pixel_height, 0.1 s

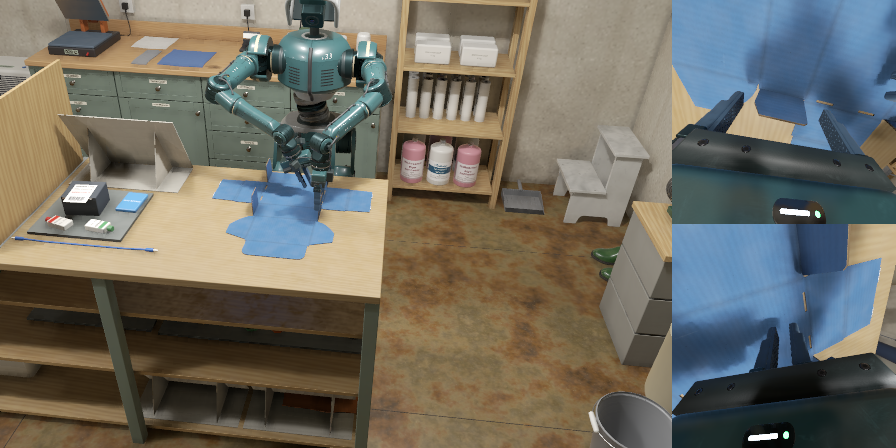R -75 1110 1928, 41 91 -4, 91 -41 -11, 16. L -28 1091 1786, -2 100 -5, 11 5 99, 106. Base. Camera 1156, 2 56 83, 100 -3 0

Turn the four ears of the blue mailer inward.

R308187025500501500500 L319200058500500500500 B500500500
